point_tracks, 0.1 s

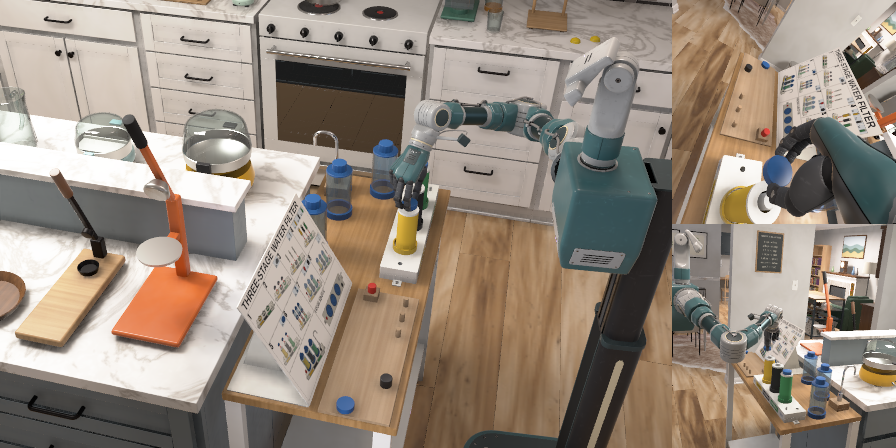R 187 -58 1922, -3 80 60, -57 48 -67, 33, tips 15 22 124, 24 70 125, 6 70 125, -10 43 56, -22 42 51. Base. Camera 2185, 2 -80 -60
0: (413.0, 159.7, 1.850)
1: (414.1, 195.3, 1.939)
2: (403.5, 204.8, 1.904)
3: (0.015, 0.022, 0.124)
4: (0.024, 0.070, 0.125)
5: (0.006, 0.070, 0.125)
6: (-0.010, 0.043, 0.056)
7: (-0.022, 0.042, 0.051)
base: (0.000, 0.000, 0.000)

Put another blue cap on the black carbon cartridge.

0: (415.9, 146.2, 1.894)
1: (415.6, 182.8, 1.979)
2: (408.2, 189.4, 1.953)
3: (0.016, 0.039, 0.120)
4: (0.023, 0.062, 0.123)
5: (0.006, 0.062, 0.122)
6: (-0.011, 0.043, 0.056)
7: (-0.021, 0.041, 0.052)
